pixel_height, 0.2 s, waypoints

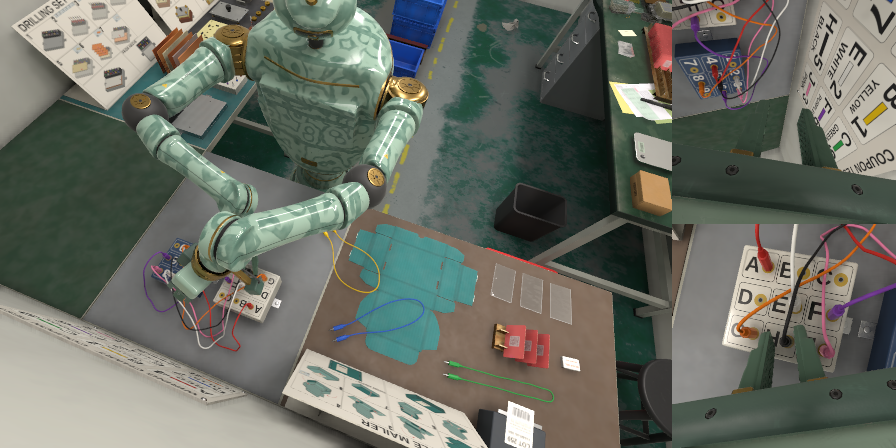R -180 790 259, 3 86 -51, -100 -1 -7, 22. L -250 607 160, -57 81 -13, -42 -42 -81, 31. Base. Camera 875, 5 89 45, 100 -6 0

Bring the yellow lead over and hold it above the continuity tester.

R248267090500500500500 L191286267501499498500 B500500500
